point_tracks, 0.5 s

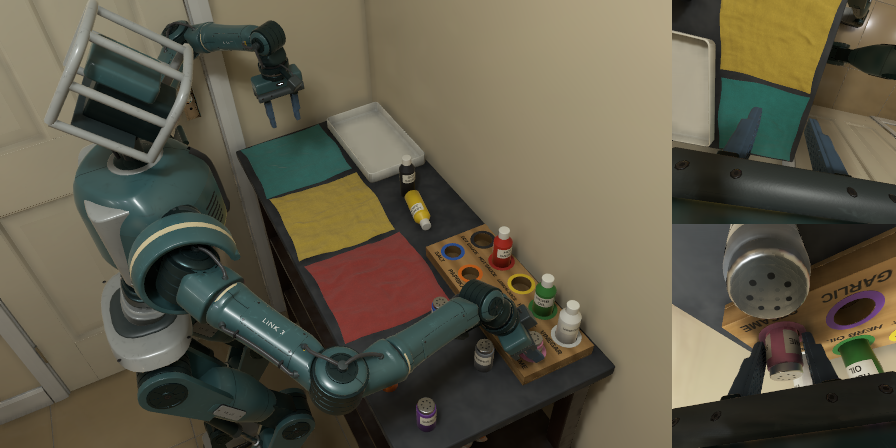R 380 237 1215, 61 50 61, -18 -66 73, 41. L -123 -255 1505, 12 72 69, -91 35 -20, 50. Base. Camera 1897, -11 -72 -69
0: (502.7, 319.6, 1.142)
1: (537.1, 357.5, 1.193)
2: (524.2, 332.2, 1.237)
10: (274.5, 73.2, 1.422)
11: (270.3, 121.7, 1.497)
12: (297.5, 112.4, 1.512)
base: (0.000, 0.000, 0.000)

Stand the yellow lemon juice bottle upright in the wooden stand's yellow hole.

0: (502.0, 317.7, 1.137)
1: (538.1, 359.1, 1.182)
2: (522.1, 327.6, 1.237)
